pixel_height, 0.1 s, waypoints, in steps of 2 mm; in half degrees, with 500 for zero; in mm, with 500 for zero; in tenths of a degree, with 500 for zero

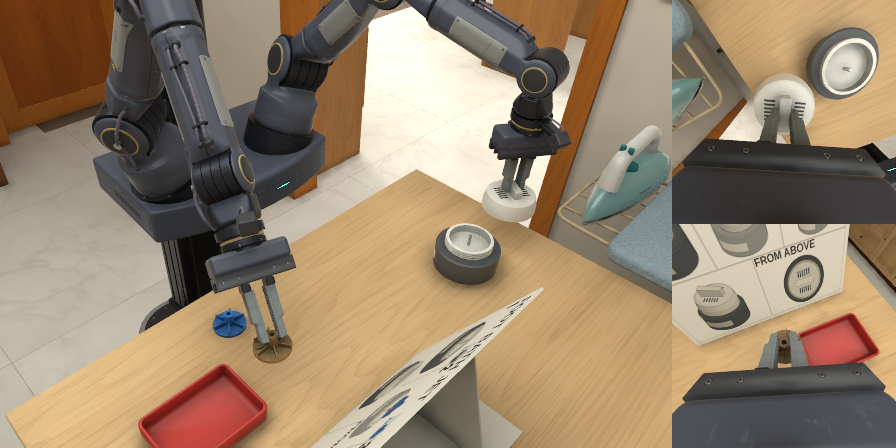R -71 622 528, 33 70 -64, -89 0 -46, 15. L 352 621 897, 0 100 0, -98 0 -21, 15. Base. Camera 1591, 2 63 78, 100 -3 0

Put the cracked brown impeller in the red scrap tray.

R233348478500517500485 L512183485500501500485 B500500499
